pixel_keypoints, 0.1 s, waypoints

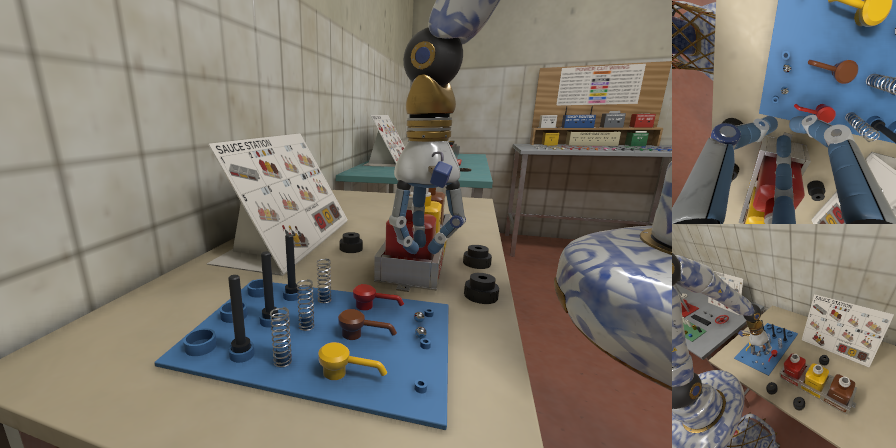R 128 27 541, 1 96 29, -84 -14 52, 17, tips 0 -17 147, 14 8 147, -14 8 146. Base. Camera 314, -2 -96 -29

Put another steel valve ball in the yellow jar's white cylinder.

R587450510597570508570563509t500499500i502501500m499501500 B500500500
